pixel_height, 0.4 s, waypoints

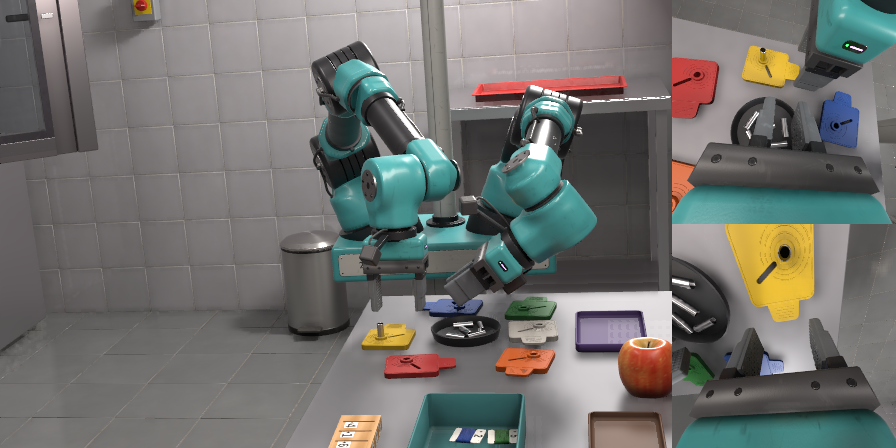R 54 530 1684, -1 100 -7, -97 0 23, 58. L 145 501 1629, -81 56 17, 20 0 98, 24. Camera 572, -2 23 97, 100 8 0

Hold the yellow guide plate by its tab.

R397302039500500500500 L457288072500499500500
